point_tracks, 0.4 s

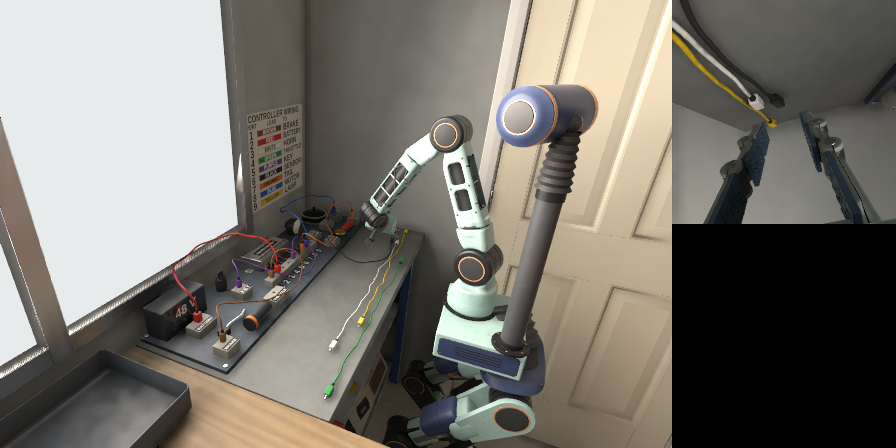R 207 29 1480, 32 23 92, -91 -19 36, 40. Base. Camera 678, 3 -91 -40
0: (382.2, 223.6, 1.369)
1: (396.0, 232.2, 1.469)
2: (381.1, 229.1, 1.491)
base: (0.000, 0.000, 0.000)

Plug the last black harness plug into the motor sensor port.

0: (387.2, 228.4, 1.357)
1: (394.8, 235.0, 1.466)
2: (384.8, 233.4, 1.476)
